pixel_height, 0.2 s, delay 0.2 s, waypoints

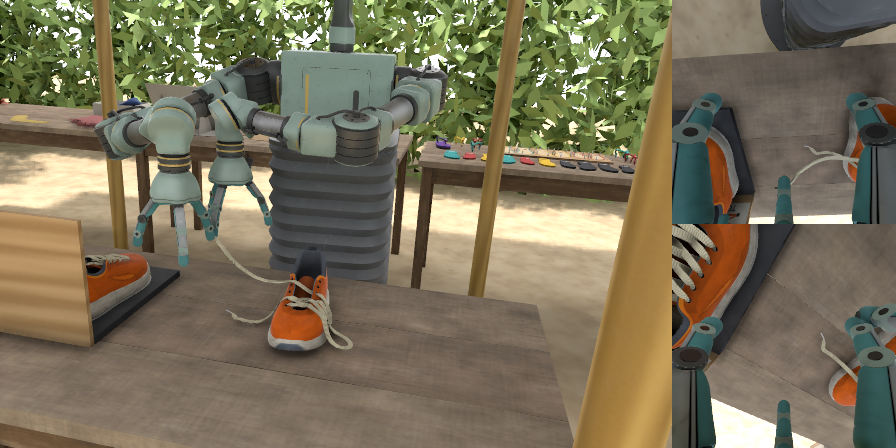R -294 394 1008, -1 100 -1, 99 0 -12, 142, tips 0 -82 146, 71 41 147, -71 41 147. L -218 395 1166, 0 100 -1, 97 0 23, 142, tips 0 83 146, 71 -41 146, -71 -40 146. Base. Camera 535, 1 32 95, 100 -5 0

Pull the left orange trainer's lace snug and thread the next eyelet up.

R180288041501498499500t500499500i520507489m500500500 L231262040499499500500t500500500i500500500m483488489 B500500500
